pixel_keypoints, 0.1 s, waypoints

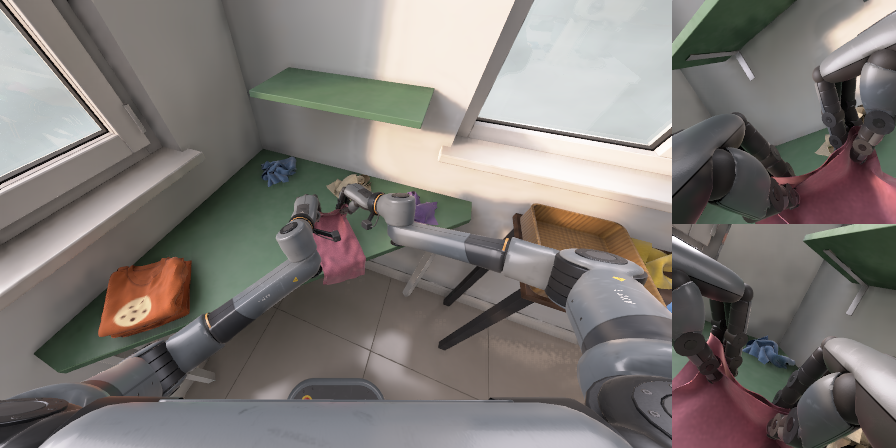R 16 -55 734, -43 36 83, -48 -87 12, 0, tips 16 35 124, 24 49 125, 6 50 125, -13 47 121. L -61 -34 712, 12 17 98, 10 98 -19, 0, tips 17 -40 124, 24 -54 126, 6 -51 127, -13 -48 121. Base. Head 0 50. Camera 1406, 0 -64 -77

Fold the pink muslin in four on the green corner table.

R522445507504476506501468506t504532486i499482492m500490495r500500500 L470465508479485507479476506t504469485i498520491m500513493r500500500 B499500500 E502500
